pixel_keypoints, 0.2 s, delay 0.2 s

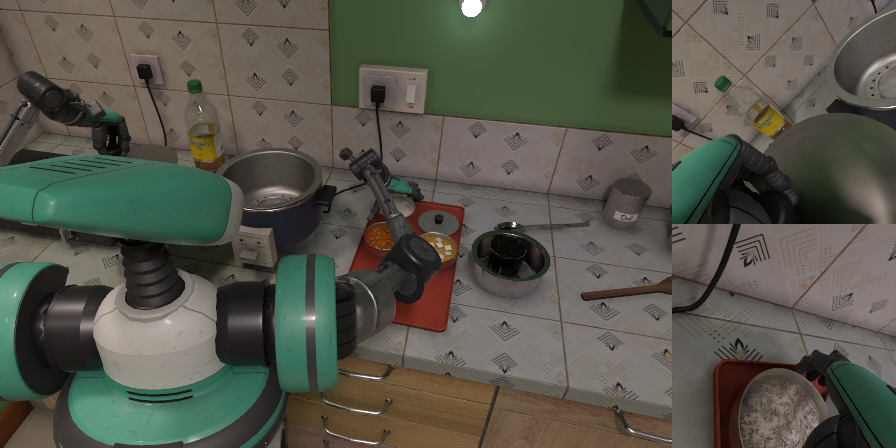R 148 -40 1392, 2 77 64, 79 -40 46, 96, tips 15 -25 114, 21 123 112, 4 125 112, -13 127 108, -29 121 89. L -477 -148 1115, -1 76 65, -39 59 -70, 15, tips 14 -28 124, 21 -57 124, 4 -59 125, -12 -56 122, -27 -57 110. Base. Camera 879, -2 -78 -63

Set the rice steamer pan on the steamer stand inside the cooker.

R555424501537491501568466501t500495498i500501500m500499501r500497503l501497503 L266322499278400504284393494t497487496i500501500m501512494r501506497l500499500 B500500500
